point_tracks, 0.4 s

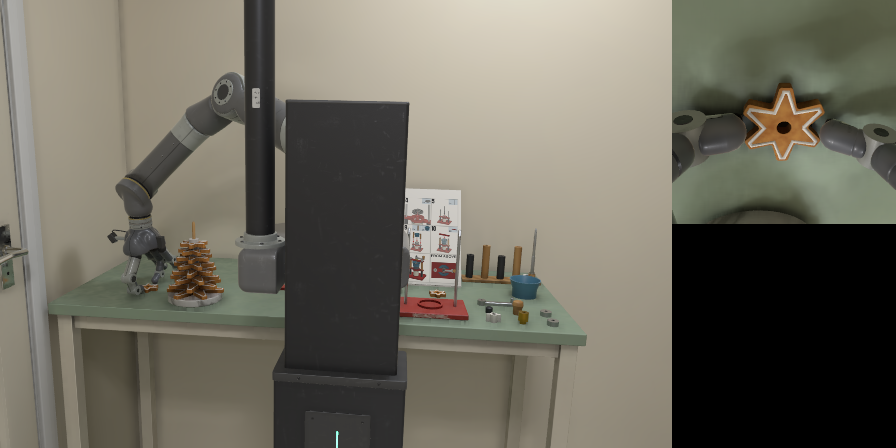R -518 173 1560, 1 96 30, 29 -28 91, 48, tips 0 -37 158, 30 125 157, 0 34 160, -30 122 159. Base. Camera 491, 2 -98 -19
0: (142.3, 244.9, 1.525)
1: (139.5, 290.9, 1.529)
2: (154.2, 281.3, 1.591)
3: (0.000, -0.037, 0.158)
4: (0.030, 0.125, 0.157)
5: (0.000, 0.034, 0.160)
6: (-0.030, 0.122, 0.159)
base: (0.000, 0.000, 0.000)

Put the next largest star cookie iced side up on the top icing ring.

0: (142.2, 244.8, 1.525)
1: (142.3, 288.9, 1.541)
2: (151.4, 283.0, 1.579)
3: (0.000, -0.026, 0.158)
5: (0.000, 0.022, 0.160)
6: (-0.030, 0.125, 0.157)
